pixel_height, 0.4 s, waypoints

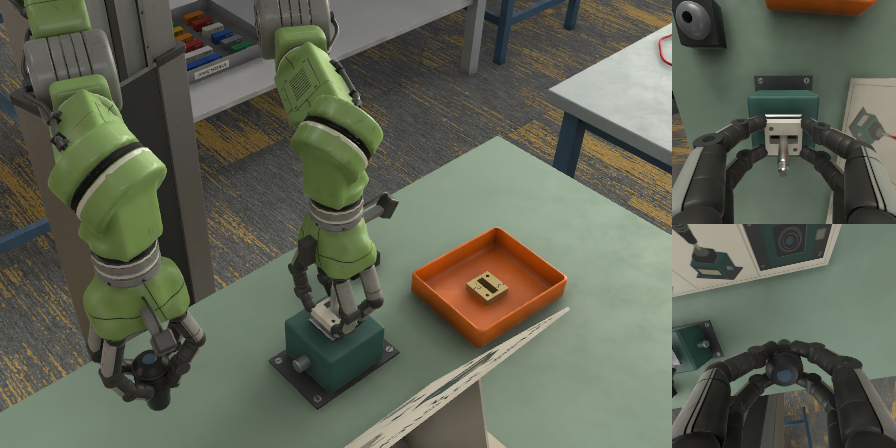R -187 667 537, 0 100 0, -85 0 -52, 12, tips 19 -14 145, 18 15 145, -18 14 145, -18 -13 145. L 2 734 690, 0 100 0, 63 0 -78, 36, tips 18 25 146, 18 -27 146, -18 -26 146, -18 26 146. Base. Camera 827, 0 65 76, 100 0 0

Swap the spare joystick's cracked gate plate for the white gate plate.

R152370161500500500488t498520490i507470484m507472485r507528485 L334312085500500500485t500477491i500532487m500532487r500469488 B500500500
